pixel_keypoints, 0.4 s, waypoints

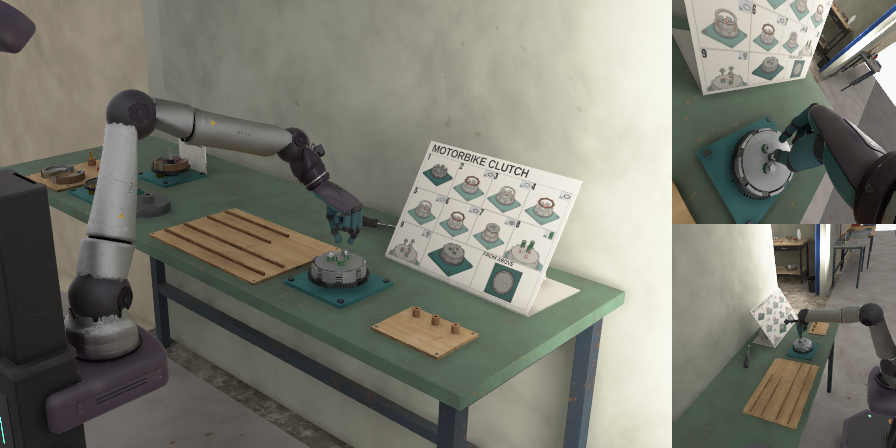R 19 31 1835, 0 94 35, 96 10 -26, 4, tips 14 33 125, 16 60 125, 6 44 74, -10 41 66, -21 39 60. Base. Camera 787, 0 -93 -36

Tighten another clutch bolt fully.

R506447489499527485512524493t499499500i500500500m500500500l500499500 B500500500
